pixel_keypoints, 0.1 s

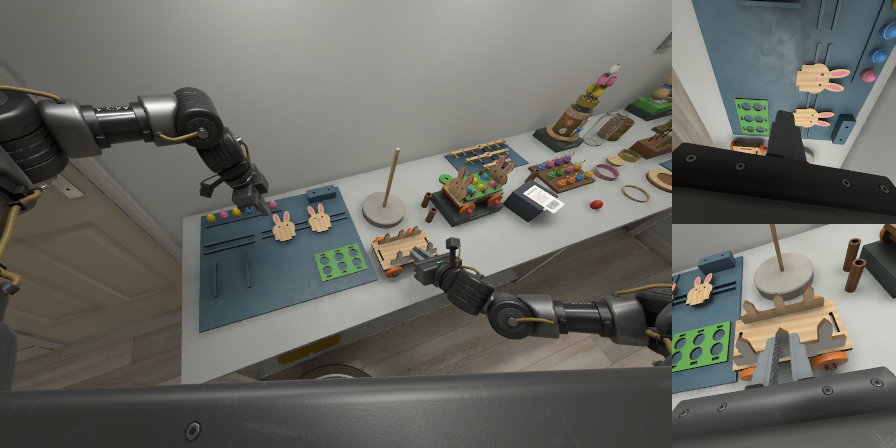R 239 87 735, -24 -29 93, 96 -23 17, 15. L -192 -36 680, 21 55 81, -11 -81 58, 0. Base. Camera 751, 0 -59 -81

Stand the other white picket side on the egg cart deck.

R605570505575544506582541502 L407433500 B500500500
